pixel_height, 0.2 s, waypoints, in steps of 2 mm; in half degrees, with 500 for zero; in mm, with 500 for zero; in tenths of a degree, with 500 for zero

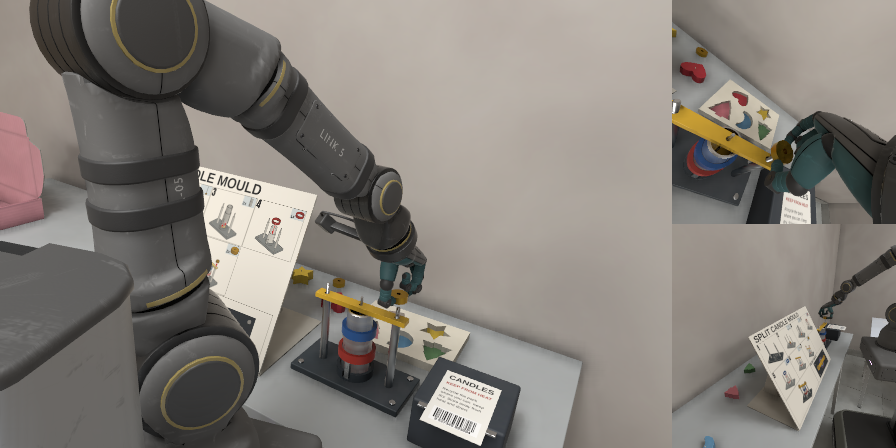R 115 355 617, 0 100 -1, 72 1 69, 13, tips 14 22 91, 15 55 92, 5 38 53. Base. Camera 1313, 2 36 93, 100 -7 0

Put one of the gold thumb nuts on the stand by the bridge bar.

R399308474499501501487t500507497i501490496m500499501 B500500500
